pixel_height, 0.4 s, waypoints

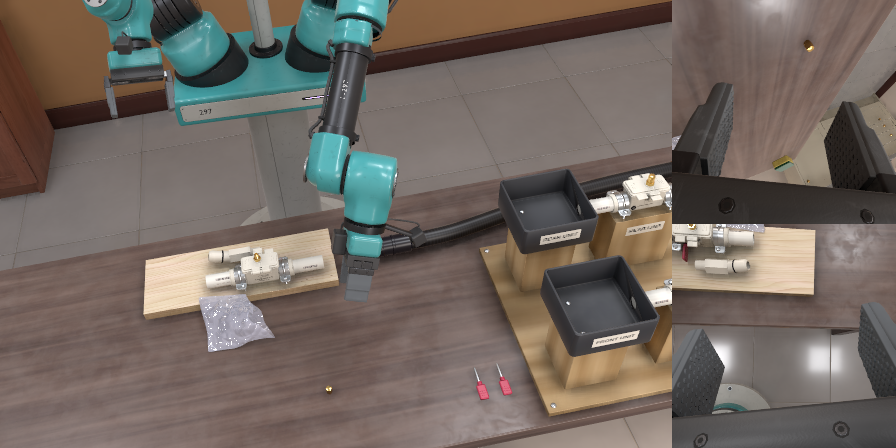R -432 776 1065, 10 71 -69, -93 -18 -31, 94. L -52 946 748, -22 85 -48, 13 -46 -88, 64. Camera 1085, -6 73 69, 100 9 0

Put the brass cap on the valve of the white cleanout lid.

R142106309 L347310119487537464496
